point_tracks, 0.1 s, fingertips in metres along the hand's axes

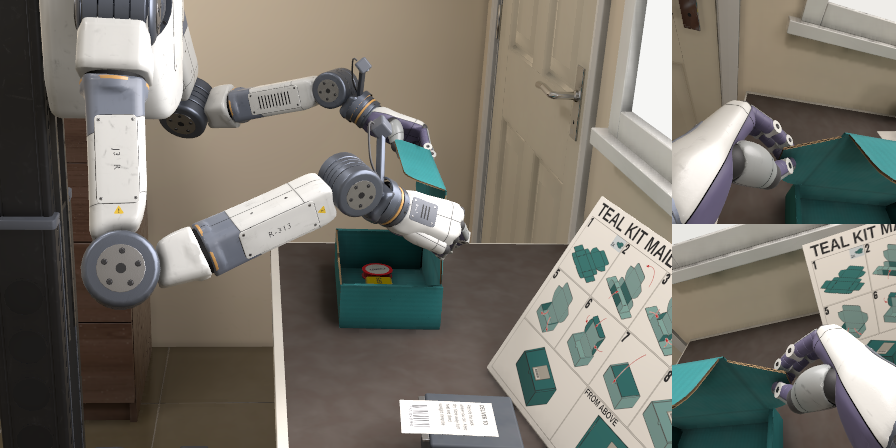R 160 16 1518, 19 36 91, 96 13 -25, 0, tips 14 40 124, 24 52 125, 5 54 125, -10 41 57, -21 40 52. L 148 -102 1829, 24 86 -44, -94 9 -33, 0, tips 14 -41 124, 23 -53 125, 5 -54 125, -10 -42 57, -22 -41 52. Base. Camera 720, 3 -94 -35
0: (433.5, 203.7, 1.409)
1: (435.3, 233.0, 1.521)
2: (448.5, 234.8, 1.516)
3 thumb: (0.014, 0.040, 0.124)
4 index: (0.024, 0.052, 0.125)
5 middle: (0.005, 0.054, 0.125)
6 ring: (-0.010, 0.041, 0.057)
7 little: (-0.021, 0.040, 0.052)
10: (399.5, 112.0, 1.882)
11: (412.4, 166.9, 1.825)
12: (422.6, 166.0, 1.832)
13 thumb: (0.014, -0.041, 0.124)
14 index: (0.023, -0.053, 0.125)
15 middle: (0.005, -0.054, 0.125)
16 ring: (-0.010, -0.042, 0.057)
17 little: (-0.022, -0.041, 0.052)
base: (0.000, 0.000, 0.000)

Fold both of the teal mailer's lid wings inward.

0: (415.0, 200.0, 1.421)
1: (428.2, 230.5, 1.530)
2: (440.7, 233.0, 1.522)
3 thumb: (0.017, 0.057, 0.117)
4 index: (0.022, 0.044, 0.121)
5 middle: (0.005, 0.044, 0.120)
10: (386.8, 113.7, 1.868)
11: (407.2, 168.3, 1.816)
12: (416.5, 167.0, 1.825)
13 thumb: (0.017, -0.058, 0.117)
14 index: (0.022, -0.046, 0.122)
15 middle: (0.005, -0.044, 0.120)
16 ring: (-0.011, -0.042, 0.056)
17 little: (-0.021, -0.042, 0.051)
